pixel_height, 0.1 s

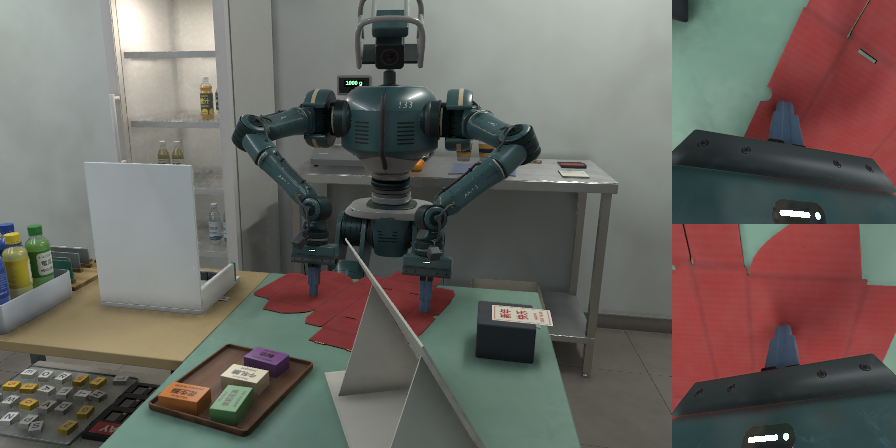R -62 542 1353, -5 99 -16, -97 -1 24, 0. L 203 542 1247, -7 97 -22, -97 -1 25, 0. Base. Camera 559, 0 26 96, 100 1 0

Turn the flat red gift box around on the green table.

R310294013499500500500 L426306001505500498501 B500500500
